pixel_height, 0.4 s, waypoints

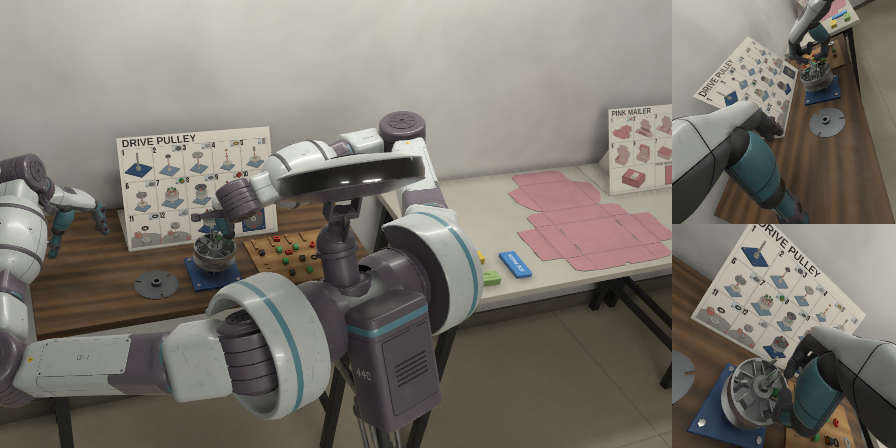R -122 1207 1550, 7 99 12, -25 -10 96, 8, tips 25 38 133, 26 79 135, 9 54 93. L -460 1174 1435, 0 100 0, -61 0 -79, 119, tips 22 14 152, 30 -129 154, 5 -130 155. Camera 1326, 8 59 81, 99 -13 0

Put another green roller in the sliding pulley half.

R235229136498471500501t500499500i500500500m500500501 L078238152500500500499t500500500i500500500m500500500
